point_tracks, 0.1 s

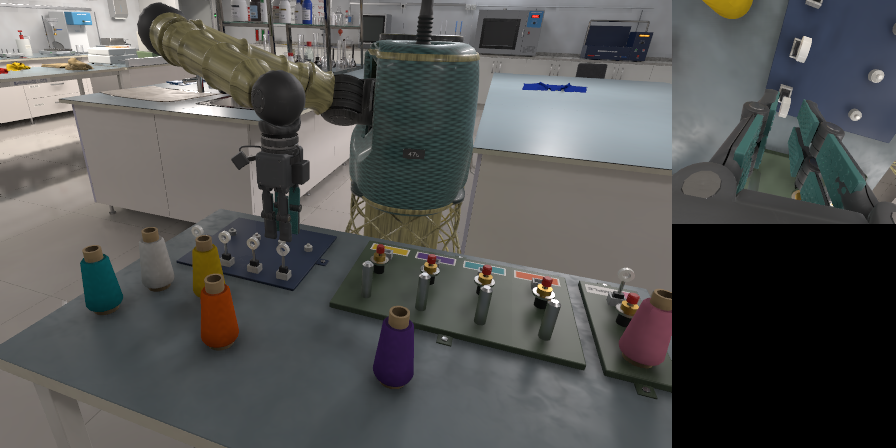R -99 5 772, -3 90 43, 34 -40 85, 22. Camera 455, 3 -90 -43
0: (279.8, 163.6, 0.721)
1: (276.4, 230.5, 0.754)
2: (286.7, 221.3, 0.790)

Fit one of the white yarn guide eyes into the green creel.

0: (280.0, 165.4, 0.722)
1: (276.7, 232.1, 0.755)
2: (286.9, 222.9, 0.792)
